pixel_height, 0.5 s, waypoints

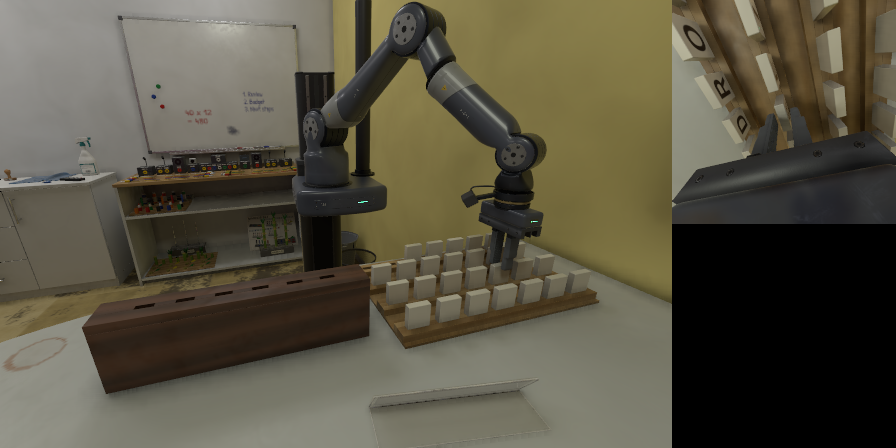R 341 288 573, 0 100 1, -27 -1 96, 21. Base. Camera 359, -1 32 95, 100 3 0

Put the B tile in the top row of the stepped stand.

R498268051500500500500
